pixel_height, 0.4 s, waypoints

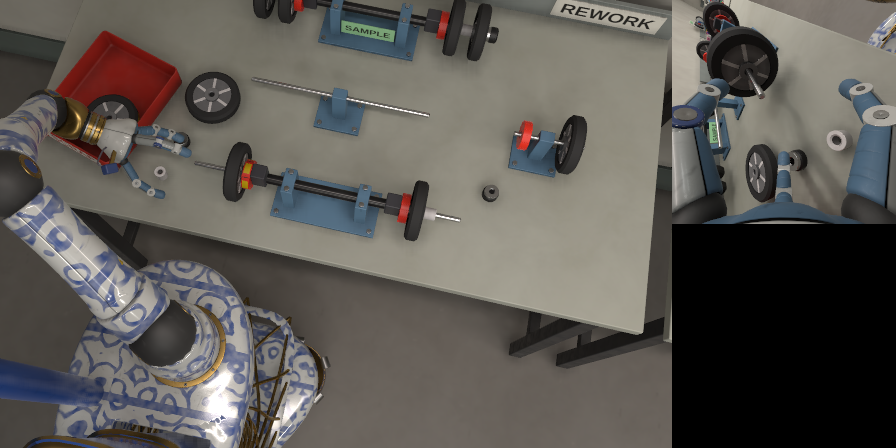R -327 1218 522, 84 51 -19, -50 86 12, 131, tips 0 -74 147, 64 37 146, -64 37 147. Base. Camera 1293, 0 95 30, 100 0 0

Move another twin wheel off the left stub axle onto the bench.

R181159084490499452501t500500500i500500500m500500500 B500500500
